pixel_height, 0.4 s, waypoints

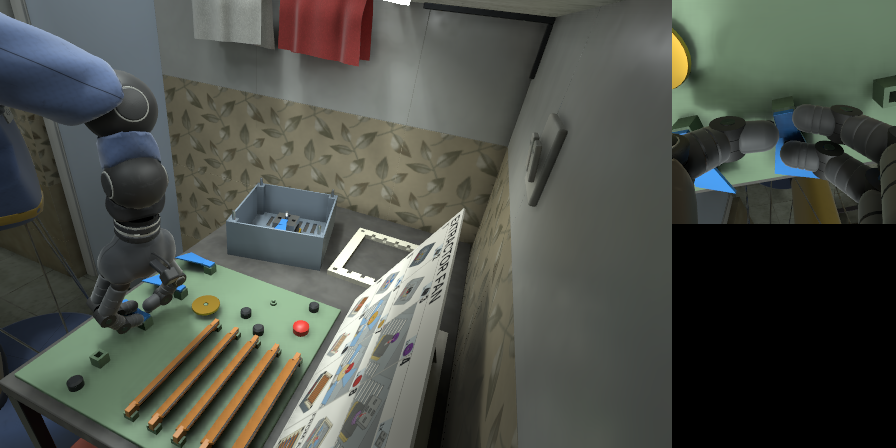R -284 489 476, -15 99 6, -60 -4 -80, 5, tips 0 -16 158, 15 16 161, -15 8 159. Base. Camera 521, 6 50 86, 99 -11 0

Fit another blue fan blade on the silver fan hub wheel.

R140311034500500500495t500503499i500496498m500500500 B500500500
